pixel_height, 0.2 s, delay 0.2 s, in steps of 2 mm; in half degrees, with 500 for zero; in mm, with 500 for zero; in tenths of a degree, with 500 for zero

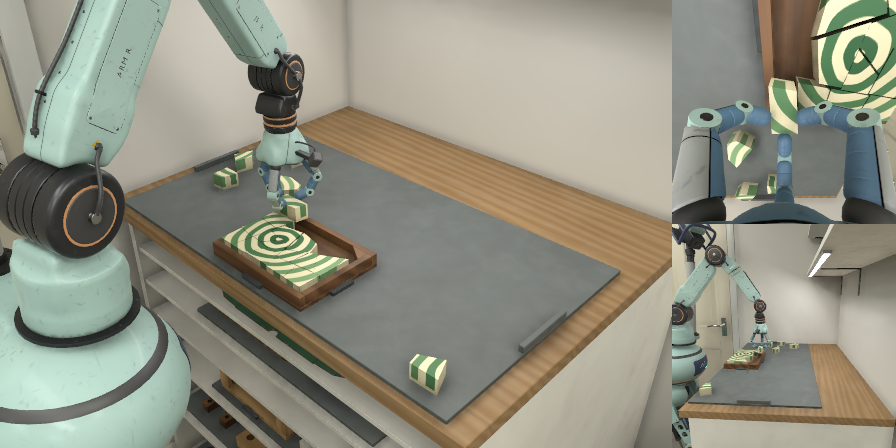R -111 643 1138, 0 100 0, -97 0 -24, 29, tips 0 -24 133, 20 12 133, -17 11 132. Base. Camera 1592, -1 52 85, 100 3 0

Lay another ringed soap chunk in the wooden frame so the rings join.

R285202473500500500485t500510494i492491494m503497498
